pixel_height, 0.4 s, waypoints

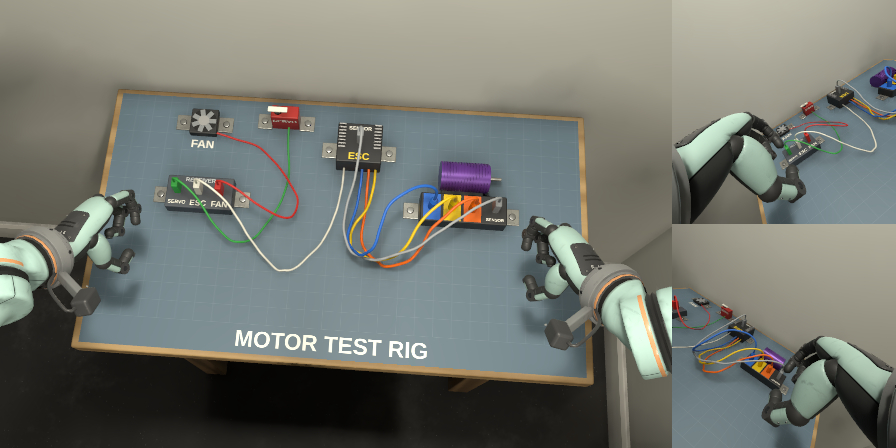R 214 820 219, -40 92 5, -1 -6 100, 16, tips 14 19 91, 14 59 92, 5 36 62. L -241 820 250, 38 92 0, -14 5 -99, 16, tips 14 -19 91, 14 -60 91, 6 -36 62. Base. Camera 979, -1 95 31, 100 1 0

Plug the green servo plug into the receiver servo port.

done
